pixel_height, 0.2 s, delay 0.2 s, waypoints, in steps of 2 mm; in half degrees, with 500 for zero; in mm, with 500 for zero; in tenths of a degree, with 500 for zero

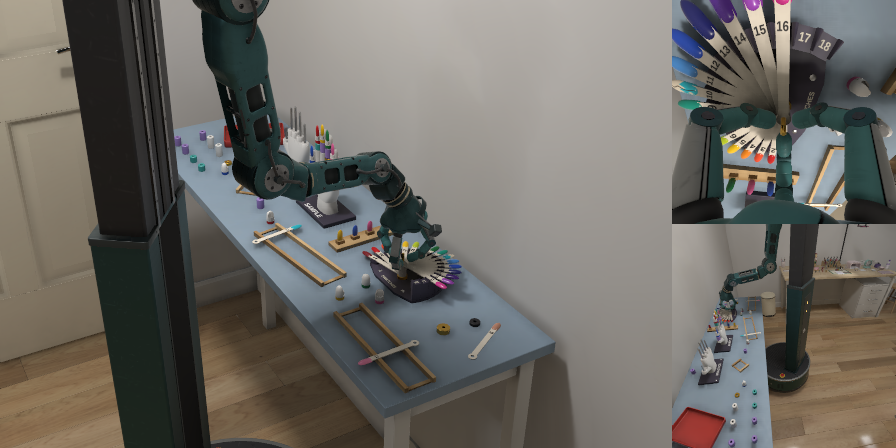R 133 1047 1626, -1 100 0, -98 -1 -19, 21, tips 0 -19 136, 16 9 136, -16 9 136. Base. Camera 1870, 0 50 86, 100 1 0

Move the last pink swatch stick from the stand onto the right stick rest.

R401262410500501500495t500504500i497498500m503498500 B500500500
